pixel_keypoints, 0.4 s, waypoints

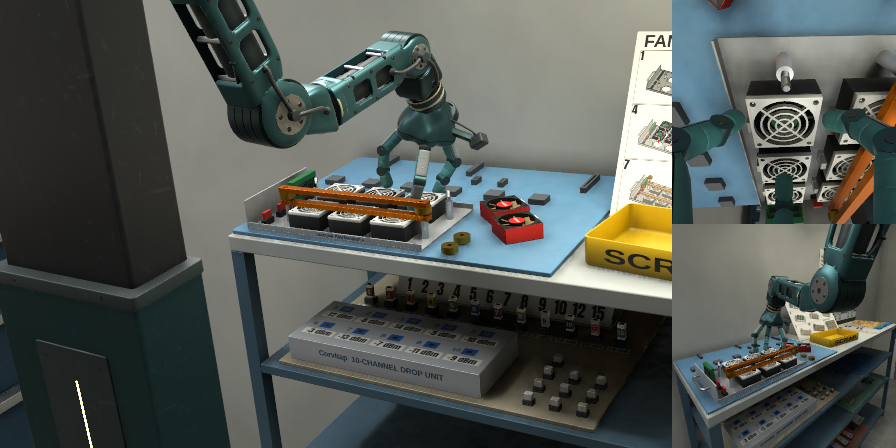R 126 -55 1573, -16 88 45, -88 8 -47, 79, tips 0 -49 152, 42 24 152, -40 23 152. Base. Camera 1444, -11 -93 -35

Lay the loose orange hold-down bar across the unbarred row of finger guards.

R587328495596428493550433497t500506499i493496499m507496499 B500500500
